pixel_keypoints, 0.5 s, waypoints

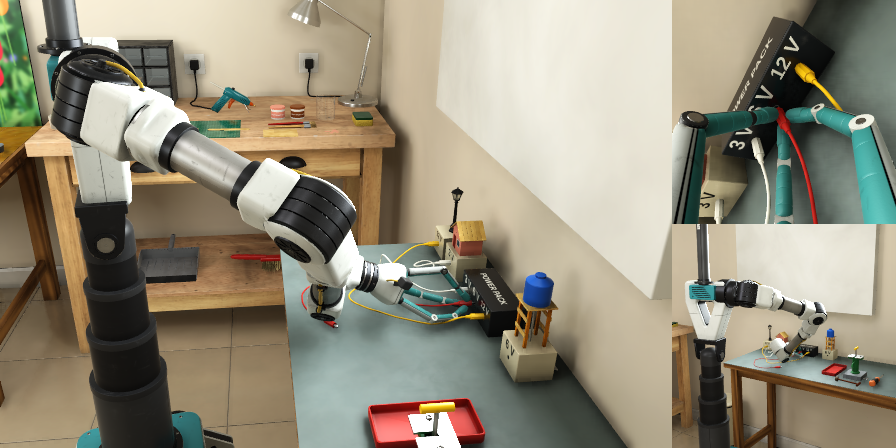R 259 164 1282, 92 28 27, -37 87 34, 7, tips 0 -13 198, 8 4 198, -7 4 199. Camera 703, 1 -91 -41

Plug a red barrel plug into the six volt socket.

R580595500636600497626632504t500524490i469482483m532481482
